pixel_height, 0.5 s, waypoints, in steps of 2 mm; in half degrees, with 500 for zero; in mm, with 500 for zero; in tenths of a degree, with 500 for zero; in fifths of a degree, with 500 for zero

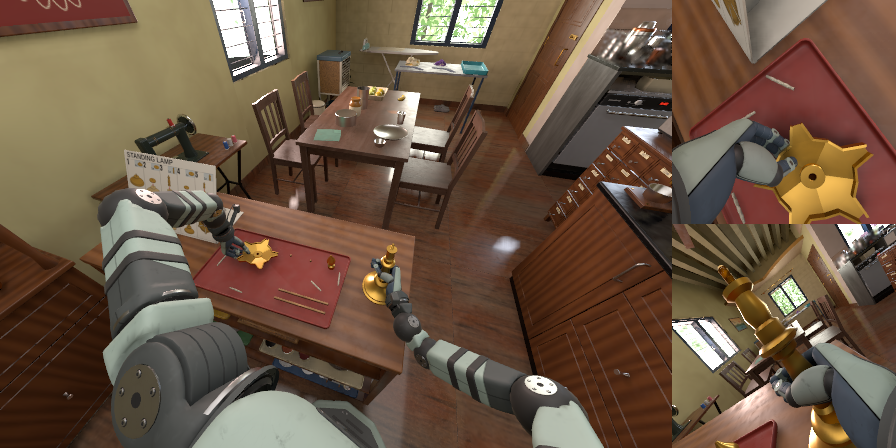R 121 593 400, -74 2 68, 68 -2 74, 0, tips 12 40 102, 17 43 106, 4 37 103, -10 38 102. L -325 667 493, 67 75 0, 75 -67 1, 0, tips 13 -37 102, 19 -48 103, 5 -47 104, -8 -34 51. Base. Head 33 46. Camera 1548, 0 72 69, 100 0 0

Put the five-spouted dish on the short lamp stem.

R373262478500500500500t502513493i499485493m500498499r500500500 L244246456500500466500t503484492i499510496m500511494r500499498 B500500500
